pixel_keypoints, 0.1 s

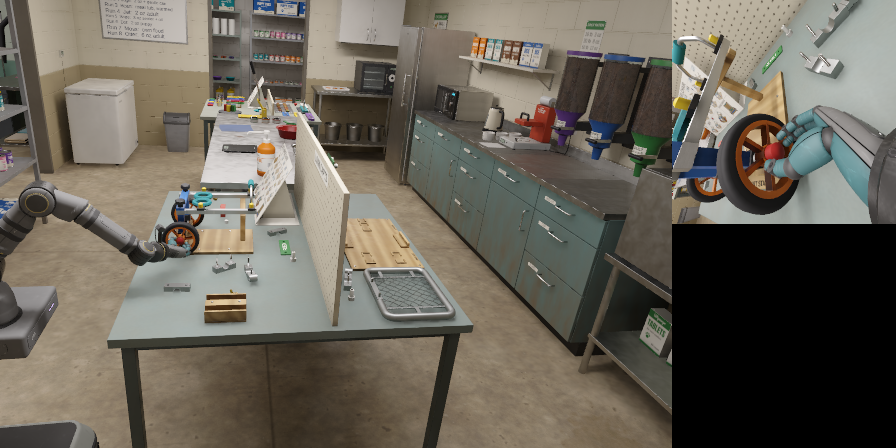R -550 64 1702, -19 -38 90, 77 52 38, 31, tips 12 17 105, 18 61 105, 4 61 105. Base. Camera 831, 8 -92 -38

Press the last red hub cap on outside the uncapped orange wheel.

R340540482335511481351524484t500499500i500500500m500500500 B500500500
